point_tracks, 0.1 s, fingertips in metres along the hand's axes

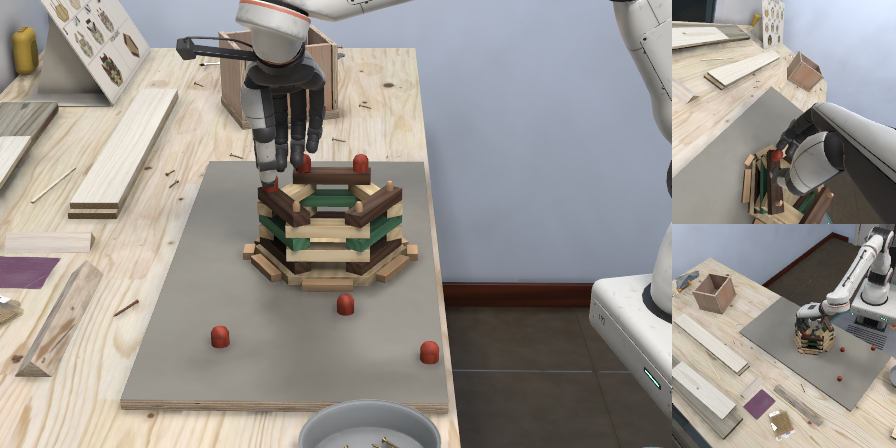R -94 -82 1559, 1 90 43, -3 -43 90, 33, tips 21 40 177, 30 94 179, 6 93 178, -18 94 173, -39 97 155. Base. Camera 736, -1 -91 -42
0: (264.8, 81.3, 1.508)
1: (267.1, 171.2, 1.535)
2: (268.1, 156.9, 1.583)
3 thumb: (0.021, 0.040, 0.177)
4 index: (0.030, 0.094, 0.179)
5 middle: (0.006, 0.093, 0.178)
6 ring: (-0.018, 0.094, 0.173)
7 little: (-0.039, 0.097, 0.155)
base: (0.000, 0.000, 0.000)

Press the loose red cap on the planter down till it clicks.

0: (265.5, 83.3, 1.526)
1: (267.8, 172.3, 1.552)
2: (268.8, 158.4, 1.600)
3 thumb: (0.022, 0.040, 0.177)
4 index: (0.030, 0.095, 0.179)
5 middle: (0.006, 0.092, 0.178)
6 ring: (-0.018, 0.093, 0.173)
